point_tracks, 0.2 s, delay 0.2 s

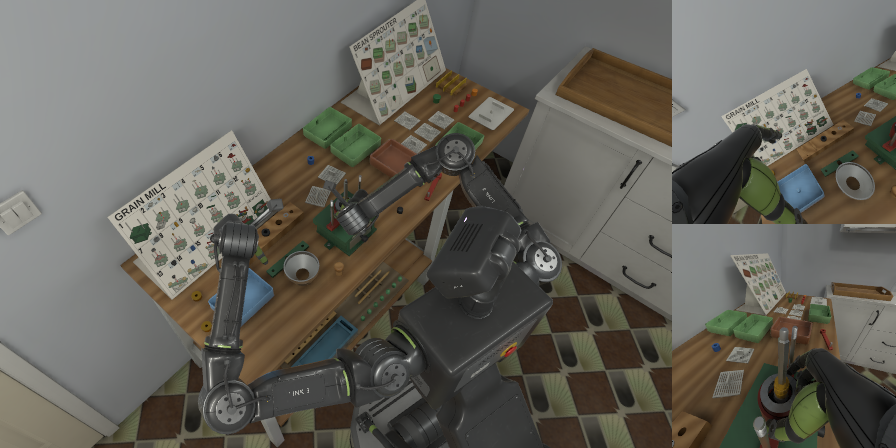R 30 -50 1473, -39 18 90, 69 -60 42, 43, tips 14 7 124, 14 86 125, 7 44 65, -9 40 58, -21 40 53. L -204 42 1165, 20 42 88, 68 59 -44, 96, tips 12 17 121, 23 -114 121, 4 -117 124, -10 -43 56, -22 -42 51. Base. Camera 1287, -1 -59 -81
0: (363.2, 196.3, 1.364)
1: (337.9, 212.1, 1.459)
2: (352.4, 199.6, 1.486)
3: (0.014, 0.007, 0.124)
4: (0.014, 0.086, 0.125)
5: (0.007, 0.044, 0.065)
6: (-0.009, 0.040, 0.058)
7: (-0.021, 0.040, 0.053)
10: (226.8, 218.8, 1.059)
11: (262.5, 256.6, 1.140)
12: (232.5, 226.1, 1.190)
13: (0.012, 0.017, 0.121)
14: (0.023, -0.114, 0.121)
15: (0.004, -0.117, 0.124)
16: (-0.010, -0.043, 0.056)
17: (-0.022, -0.042, 0.051)
base: (0.000, 0.000, 0.000)

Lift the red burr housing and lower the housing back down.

0: (363.8, 189.1, 1.339)
1: (339.7, 204.1, 1.437)
2: (351.0, 194.5, 1.457)
3: (0.017, 0.034, 0.121)
4: (0.017, 0.057, 0.121)
5: (0.007, 0.045, 0.063)
6: (-0.010, 0.041, 0.057)
7: (-0.021, 0.041, 0.051)
10: (226.9, 219.1, 1.058)
11: (262.6, 256.8, 1.139)
12: (232.6, 226.3, 1.190)
13: (0.011, 0.018, 0.120)
14: (0.023, -0.115, 0.120)
15: (0.004, -0.116, 0.124)
16: (-0.011, -0.043, 0.056)
